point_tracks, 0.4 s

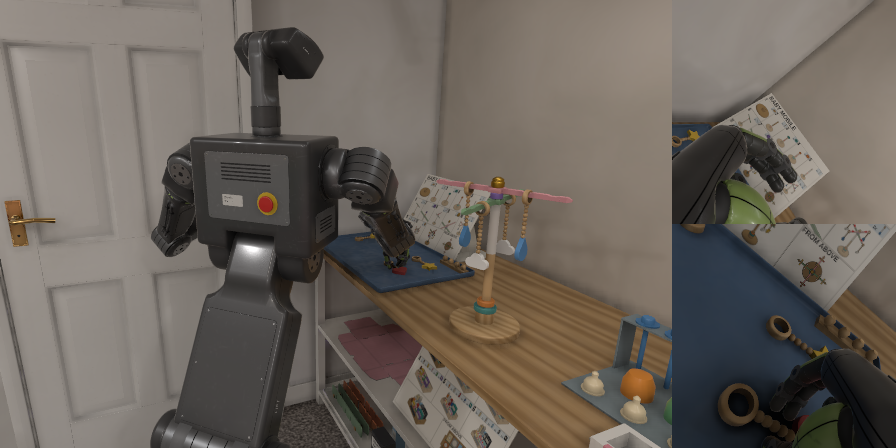R 209 145 1589, 0 96 28, 92 -11 37, 21, tips 15 29 125, 24 65 125, 6 65 125, -10 40 66, -21 39 59. L -65 -146 1496, 97 7 -24, -25 28 -93, 30, tips 15 -24 125, 24 -70 125, 7 -69 125, -10 -40 66, -22 -39 59. Base. Camera 1383, 0 -96 -27
0: (394.8, 231.6, 1.556)
1: (388.6, 264.6, 1.582)
2: (398.7, 262.9, 1.597)
3: (0.015, 0.029, 0.125)
4: (0.024, 0.065, 0.125)
5: (0.006, 0.065, 0.125)
6: (-0.010, 0.040, 0.066)
7: (-0.021, 0.039, 0.059)
10: (282.1, 178.1, 1.525)
11: (313.5, 181.0, 1.473)
12: (317.8, 178.2, 1.520)
13: (0.015, -0.024, 0.125)
14: (0.024, -0.070, 0.125)
15: (0.007, -0.069, 0.125)
16: (-0.010, -0.040, 0.066)
17: (-0.022, -0.039, 0.059)
base: (0.000, 0.000, 0.000)

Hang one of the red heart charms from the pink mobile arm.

0: (394.9, 232.0, 1.556)
1: (390.1, 264.8, 1.584)
2: (397.4, 263.6, 1.595)
3: (0.015, 0.035, 0.125)
4: (0.024, 0.059, 0.125)
5: (0.006, 0.059, 0.125)
6: (-0.010, 0.040, 0.067)
10: (282.2, 178.1, 1.526)
11: (313.6, 181.1, 1.473)
12: (317.9, 178.2, 1.520)
15: (0.007, -0.070, 0.125)
17: (-0.021, -0.039, 0.059)
